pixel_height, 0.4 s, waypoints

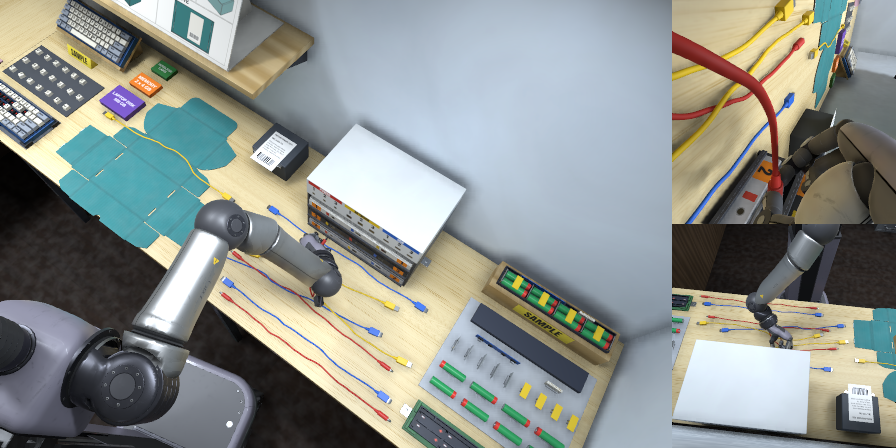R 16 1072 486, 41 71 57, -81 0 58, 3, tips 15 26 91, 16 45 92, 5 38 52, -9 36 47. Base. Camera 1130, 5 89 45, 100 -5 0

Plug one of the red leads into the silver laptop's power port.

R321243021500501500497t500506497i501494497m500500500r500500500 B499500500
